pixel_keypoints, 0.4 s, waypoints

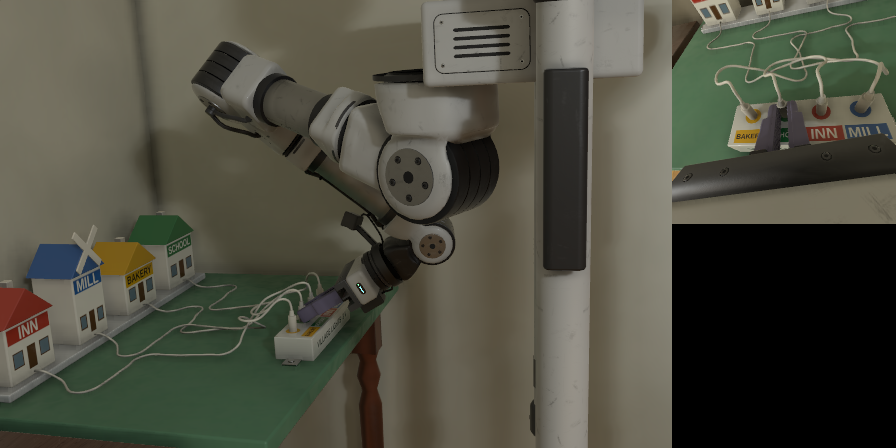R -43 134 1274, -82 51 26, 16 -23 96, 10. Base. Camera 1251, -6 -97 -21

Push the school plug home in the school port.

R536571500468635494474622506 B500500500
